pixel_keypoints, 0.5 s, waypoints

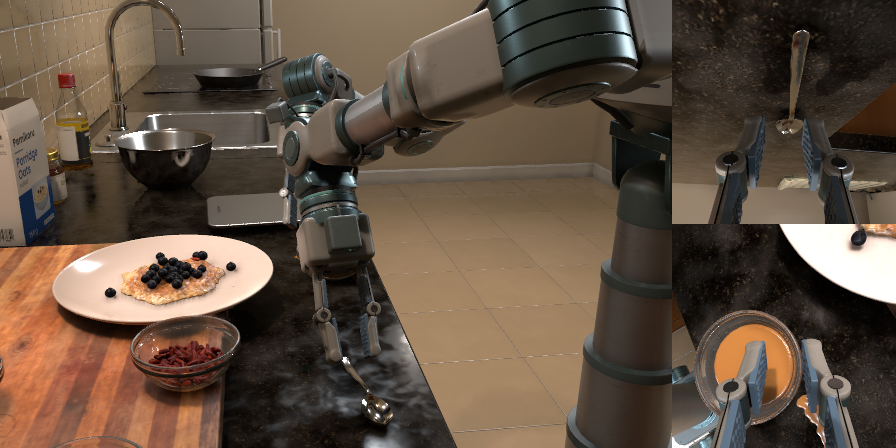R -48 -12 980, -3 95 -30, -94 8 35, 25. L 16 125 706, 16 95 -26, 96 -9 25, 27. Base. Camera 401, 0 -94 -33

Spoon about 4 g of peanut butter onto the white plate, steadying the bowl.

R469371500480484500451487500 L500532524537691524499699526
